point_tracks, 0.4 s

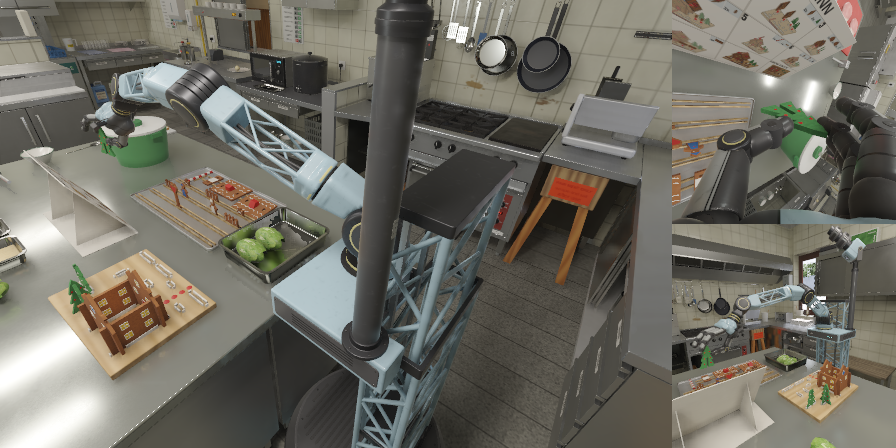R -831 -306 1247, -64 43 64, -65 -74 -16, 32, tips 0 1 170, 30 76 178, 0 56 180, -30 76 178. Base. Camera 794, 3 -82 -57
0: (116.4, 119.6, 1.170)
1: (114.3, 145.4, 1.251)
2: (103.5, 134.3, 1.243)
3: (0.000, 0.001, 0.170)
4: (0.030, 0.076, 0.178)
5: (0.000, 0.056, 0.180)
6: (-0.030, 0.076, 0.178)
base: (0.000, 0.000, 0.000)

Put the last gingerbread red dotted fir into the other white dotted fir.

0: (104.3, 121.5, 1.099)
1: (97.6, 149.7, 1.164)
2: (87.2, 142.3, 1.152)
3: (0.000, 0.005, 0.168)
5: (0.000, 0.050, 0.180)
6: (-0.030, 0.077, 0.178)
